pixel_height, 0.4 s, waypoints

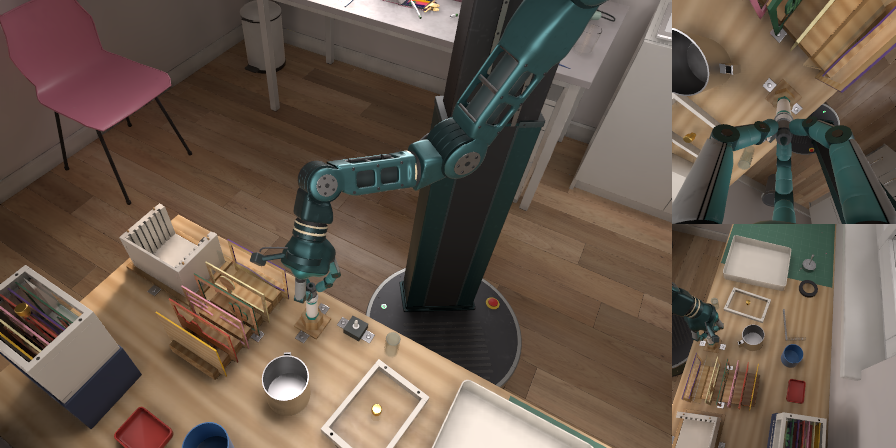R -53 818 538, 0 100 1, 33 -1 94, 16, tips 0 -17 151, 14 8 151, -14 8 151. Base. Camera 959, 0 76 65, 100 0 0

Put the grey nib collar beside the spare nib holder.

R310287142500400500484t500522487i472483479m526485481 B500500500
